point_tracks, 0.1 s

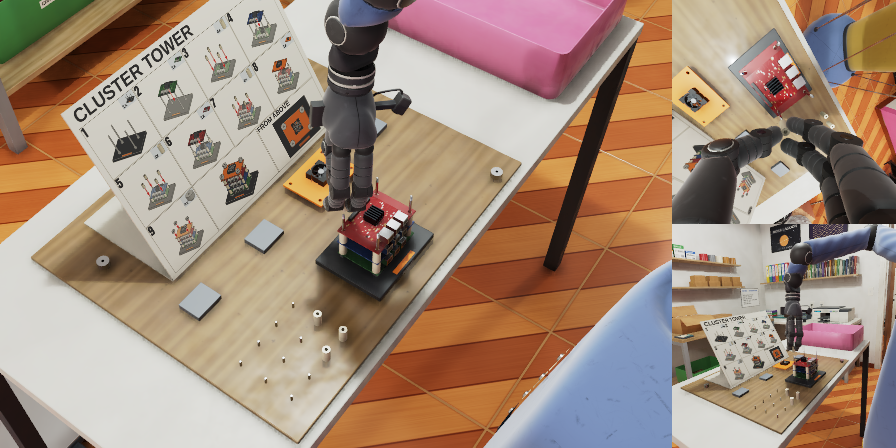R 6 -41 1216, -7 77 64, 24 64 -73, 0, tips 0 -13 176, 15 12 178, -15 6 176. Camera 1088, 0 -62 -78
0: (345.9, 121.5, 1.140)
1: (337.3, 189.3, 1.224)
2: (340.7, 198.1, 1.209)
3: (0.000, -0.013, 0.176)
4: (0.015, 0.012, 0.178)
5: (-0.015, 0.006, 0.176)

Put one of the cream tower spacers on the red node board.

0: (346.7, 127.1, 1.146)
1: (337.3, 193.6, 1.231)
2: (340.8, 202.6, 1.216)
3: (0.000, -0.009, 0.174)
4: (0.015, 0.005, 0.176)
5: (-0.015, 0.007, 0.176)
